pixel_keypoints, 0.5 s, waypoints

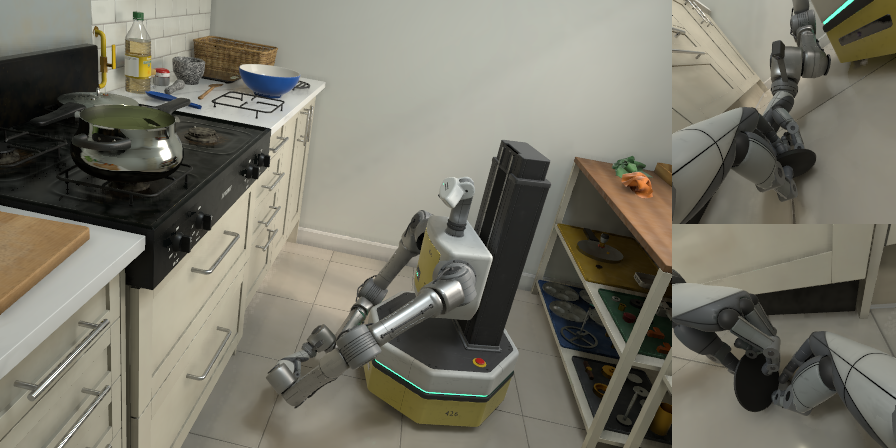R -185 597 2043, -13 92 -37, -99 -12 3, 4, tips 16 36 134, 17 65 135, 7 47 80, -11 44 71. L -179 576 2007, -13 75 65, -8 65 -76, 8, tips 17 -32 122, 18 -66 124, 7 -47 80, -11 -43 71. Base. Camera 1408, 15 -90 -40

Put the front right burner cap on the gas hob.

R454693500454743500445741500t500500500i500500500m500500501r500500501 L452711498449743500450737496t500500500i501509500m500500500r500500500
